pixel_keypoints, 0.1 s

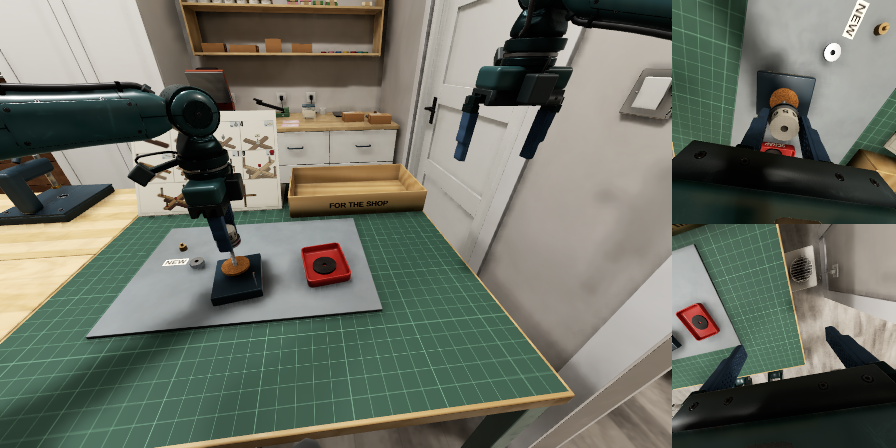R 268 -122 412, 0 83 55, 100 -5 8, 110. L -196 23 444, 1 84 54, -17 -53 83, 41. Base. Camera 381, 0 -84 -54

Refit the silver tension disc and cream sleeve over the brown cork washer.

R687265499 L374430511395511501390536519 B500500500
